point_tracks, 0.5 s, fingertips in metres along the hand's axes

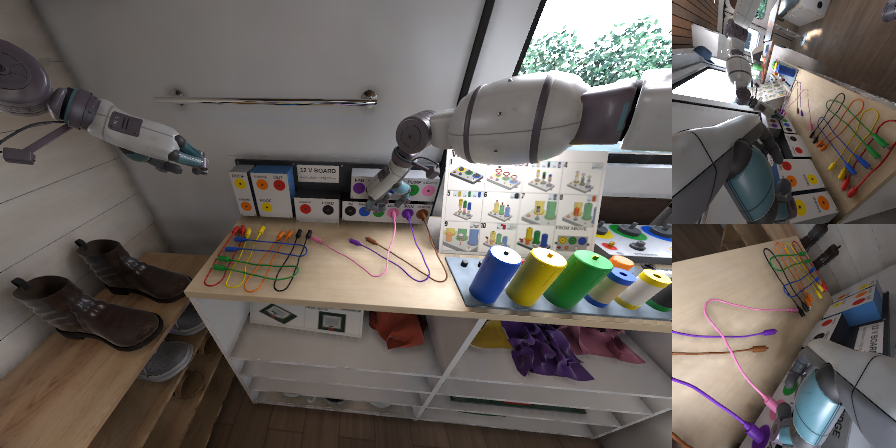R 172 -51 705, 39 50 77, -92 27 29, 14, tips 24 34 133, 26 82 135, 8 55 100. L -337 -123 517, 6 25 97, -100 -4 7, 14, tips 24 -34 133, 26 -83 135, 9 -54 93. Base. Head 0 35. Camera 455, 0 -81 -58
0: (380.8, 182.3, 0.612)
1: (395.0, 205.2, 0.700)
2: (384.3, 208.3, 0.710)
3 thumb: (0.024, 0.034, 0.133)
4 index: (0.026, 0.082, 0.135)
5 middle: (0.008, 0.055, 0.100)
10: (143.2, 137.9, 0.401)
11: (182.2, 169.6, 0.519)
12: (196.1, 170.0, 0.516)
13 thumb: (0.024, -0.034, 0.133)
14 index: (0.026, -0.083, 0.135)
15 middle: (0.009, -0.054, 0.093)
base: (0.000, 0.000, 0.000)
head: (-0.002, 0.619)

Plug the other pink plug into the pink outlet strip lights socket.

0: (380.5, 180.9, 0.610)
1: (394.7, 204.1, 0.698)
2: (384.0, 207.3, 0.707)
3 thumb: (0.024, 0.033, 0.134)
5 middle: (0.008, 0.054, 0.094)
10: (143.5, 137.9, 0.402)
11: (182.3, 169.6, 0.519)
12: (196.3, 170.0, 0.517)
